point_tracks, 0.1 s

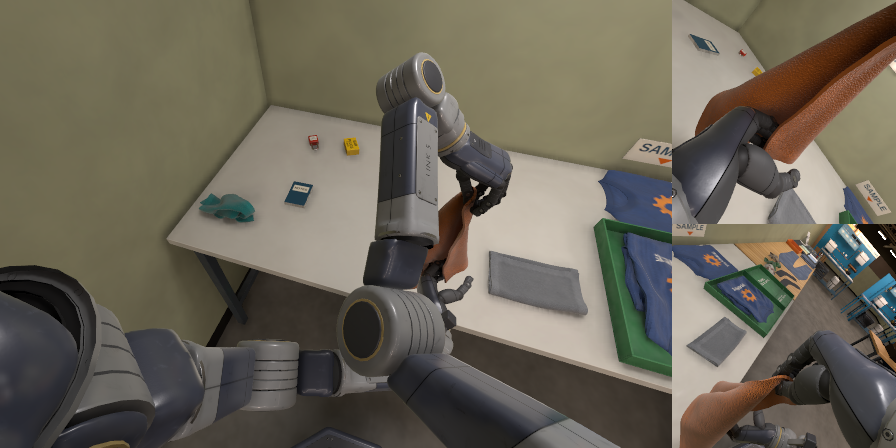R 237 -46 567, 13 63 76, 97 8 -24, 0, tips 10 39 125, 22 50 126, 5 54 126, -12 47 122, -28 49 109. L 275 109 741, 82 -38 42, 57 59 -57, 34, tips 15 -22 124, 21 -71 125, 4 -72 125, -13 -72 122, -28 -74 109. Base. Head 18 52. Camera 873, 0 -61 -79
0: (488.2, 138.4, 0.476)
1: (466.6, 195.8, 0.570)
2: (479.0, 196.5, 0.565)
3: (0.010, 0.039, 0.125)
4: (0.022, 0.050, 0.126)
5: (0.005, 0.054, 0.126)
6: (-0.012, 0.047, 0.122)
7: (-0.028, 0.049, 0.109)
10: (419.3, 297.3, 0.690)
11: (467.1, 280.1, 0.726)
12: (448.2, 263.7, 0.756)
13: (0.015, -0.022, 0.124)
14: (0.021, -0.071, 0.125)
15: (0.004, -0.072, 0.125)
16: (-0.013, -0.072, 0.122)
17: (-0.028, -0.074, 0.109)
base: (0.000, 0.000, 0.000)
head: (0.315, 0.909)

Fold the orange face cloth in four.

0: (488.2, 138.3, 0.476)
1: (466.5, 195.8, 0.570)
2: (479.2, 196.5, 0.565)
3: (0.019, 0.073, 0.110)
4: (0.019, 0.033, 0.118)
5: (0.005, 0.044, 0.121)
6: (-0.012, 0.046, 0.122)
7: (-0.027, 0.049, 0.109)
10: (419.3, 297.3, 0.690)
11: (467.2, 280.1, 0.725)
12: (448.2, 263.7, 0.756)
14: (0.022, -0.071, 0.125)
